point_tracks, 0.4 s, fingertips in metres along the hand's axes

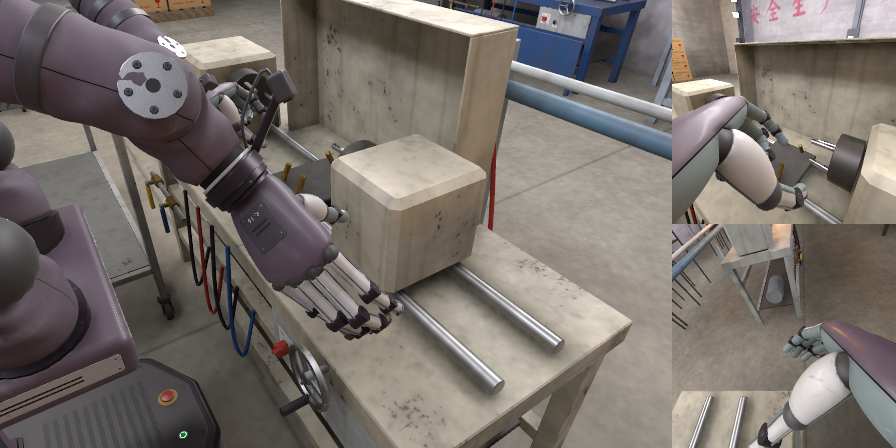R 29 38 520, 60 31 74, 36 72 -59, 114, tips 15 -24 137, 21 109 141, 4 109 141, -13 110 136, -28 111 118. L -144 -188 952, 67 48 57, -5 79 -62, 35, tips 15 -7 140, 15 -77 141, 7 -35 80, -9 -32 70, -22 -32 63. Camera 1301, 0 -82 -57
0: (287.7, 223.8, 0.432)
1: (339.0, 214.4, 0.560)
2: (387.9, 309.1, 0.481)
3 thumb: (0.015, -0.024, 0.137)
4 index: (0.021, 0.109, 0.141)
5 middle: (0.004, 0.109, 0.141)
6 ring: (-0.013, 0.110, 0.136)
7 little: (-0.028, 0.111, 0.118)
10: (213.9, 89.8, 0.885)
11: (260.8, 137.9, 0.936)
12: (264.6, 119.6, 0.969)
13 thumb: (0.015, -0.007, 0.140)
14 index: (0.015, -0.077, 0.141)
15 middle: (0.007, -0.035, 0.080)
16 ring: (-0.009, -0.032, 0.070)
17 little: (-0.022, -0.032, 0.063)

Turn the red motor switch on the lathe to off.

0: (287.9, 223.9, 0.432)
1: (339.0, 214.5, 0.560)
2: (388.1, 309.2, 0.481)
10: (195.7, 147.3, 0.837)
11: (251.5, 189.3, 0.885)
12: (250.4, 171.6, 0.925)
14 index: (0.015, -0.078, 0.141)
17 little: (-0.022, -0.031, 0.063)
